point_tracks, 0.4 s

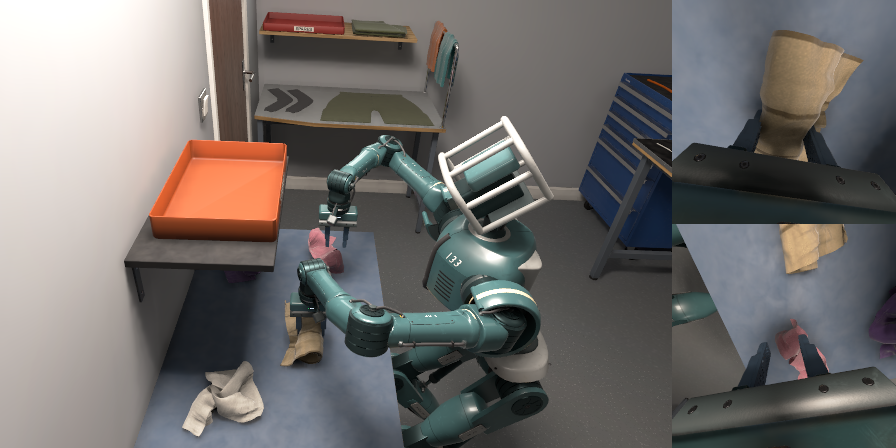R 0 56 1483, -6 83 55, -100 -4 -4, 41. L -68 292 1334, -5 83 55, -100 -3 -4, 51. Base. Camera 1028, 6 -83 -56
0: (337.4, 208.0, 1.417)
1: (344.9, 241.9, 1.485)
2: (325.0, 241.1, 1.482)
10: (310.8, 297.2, 1.267)
11: (296.9, 329.8, 1.332)
12: (323.1, 330.3, 1.335)
base: (0.000, 0.000, 0.000)

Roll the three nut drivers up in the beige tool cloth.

10: (302.0, 289.4, 1.252)
11: (296.1, 323.7, 1.319)
12: (318.7, 322.0, 1.317)
